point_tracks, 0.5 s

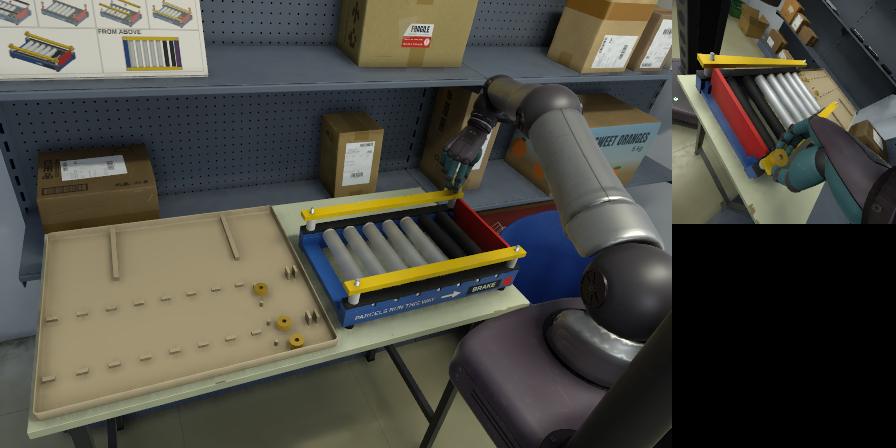R 298 -98 1169, -13 79 59, -64 39 -66, 23, tips 15 28 124, 24 68 126, 6 66 126, -10 40 66, -21 39 59. Base. Camera 710, 13 -80 -59
0: (471.6, 138.8, 1.098)
1: (460.8, 179.9, 1.184)
2: (452.5, 185.8, 1.155)
3: (0.015, 0.028, 0.124)
4: (0.024, 0.068, 0.126)
5: (0.006, 0.066, 0.126)
6: (-0.010, 0.040, 0.066)
7: (-0.021, 0.039, 0.059)
base: (0.000, 0.000, 0.000)

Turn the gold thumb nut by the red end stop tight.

0: (472.0, 139.3, 1.097)
1: (462.5, 183.7, 1.170)
2: (452.7, 183.2, 1.166)
3: (0.016, 0.041, 0.121)
4: (0.023, 0.061, 0.123)
5: (0.006, 0.058, 0.123)
6: (-0.010, 0.040, 0.063)
7: (-0.021, 0.039, 0.057)
